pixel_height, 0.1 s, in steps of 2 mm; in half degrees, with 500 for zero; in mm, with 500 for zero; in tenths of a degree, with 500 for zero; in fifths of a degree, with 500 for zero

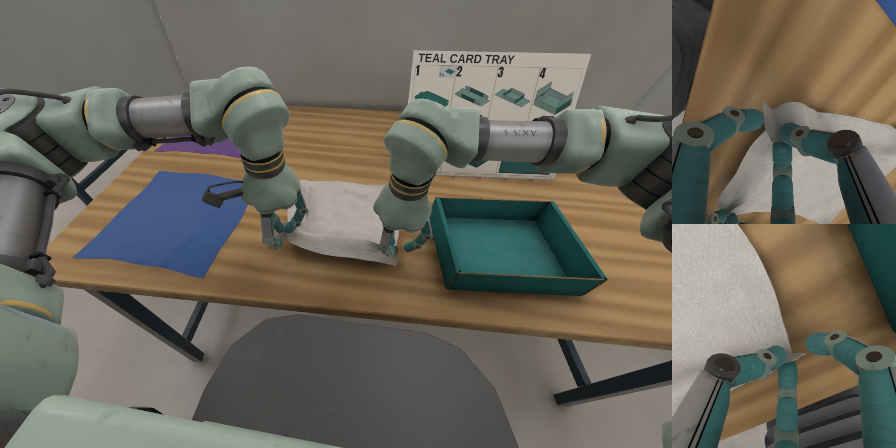R 112 424 317, 1 100 3, 37 3 -93, 16, tips 0 -6 145, 26 15 146, -8 9 146. L -105 393 330, 0 100 3, -79 -2 61, 15, tips 0 5 144, 25 -15 146, -10 -7 145. Base. Head 9 49. Camera 1278, 0 75 66, 100 0 0

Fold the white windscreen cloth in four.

R391250422497500501485t500506497i500500500m507492495 L279245431497500501485t500493496i500500500m509507495 B500500500 E501500
